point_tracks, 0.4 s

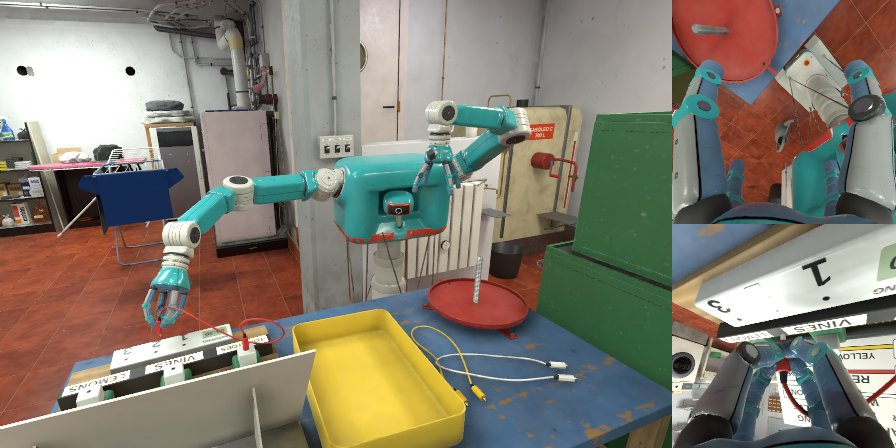R -397 227 830, -6 93 -36, 68 -22 -70, 3, tips 0 -4 121, 5 0 122, 0 13 122, -15 0 122. L 304 -111 1097, 3 95 30, -96 11 -25, 126, tips 0 73 123, 73 0 123, 0 -73 123, -73 0 123. Base. Camera 569, -3 -95 -30
0: (172.8, 271.0, 0.873)
1: (159.4, 322.6, 0.838)
2: (162.9, 322.3, 0.822)
3: (0.000, -0.004, 0.121)
4: (0.005, 0.000, 0.122)
5: (0.000, 0.013, 0.122)
6: (-0.015, 0.000, 0.122)
10: (438.2, 145.6, 1.061)
11: (414.0, 188.1, 1.079)
12: (457.1, 184.1, 1.116)
13: (0.000, 0.073, 0.123)
14: (0.073, 0.000, 0.123)
15: (0.000, -0.073, 0.123)
16: (-0.073, 0.000, 0.123)
base: (0.000, 0.000, 0.000)

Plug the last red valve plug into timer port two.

0: (166.4, 279.7, 0.876)
1: (152.4, 331.4, 0.834)
2: (154.8, 330.8, 0.820)
3: (0.000, 0.018, 0.104)
4: (-0.026, 0.000, 0.094)
5: (0.000, -0.018, 0.098)
6: (0.017, 0.000, 0.098)
10: (438.2, 145.6, 1.062)
11: (414.1, 188.1, 1.079)
12: (457.2, 184.1, 1.116)
